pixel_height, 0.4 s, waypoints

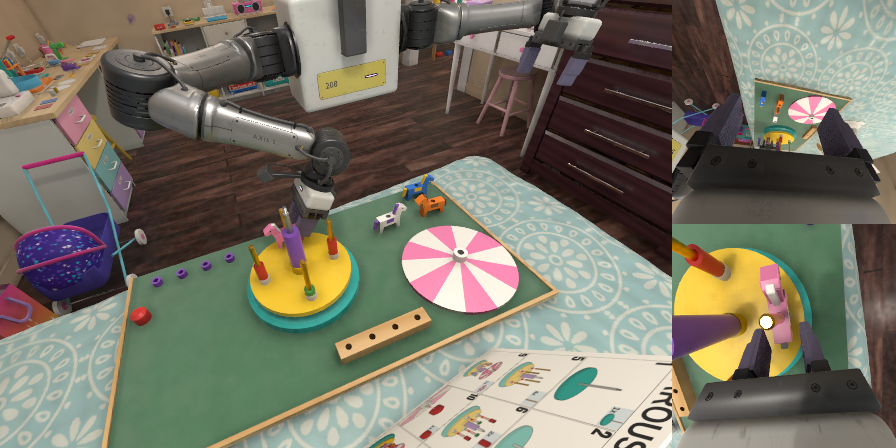R -120 434 473, -46 87 -18, -36 0 93, 38. L 440 253 712, -22 97 -9, 40 0 -92, 94. Base. Camera 542, -6 68 73, 100 9 0

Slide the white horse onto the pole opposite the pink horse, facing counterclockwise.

R365199118500497500503 L544071290 B500500500
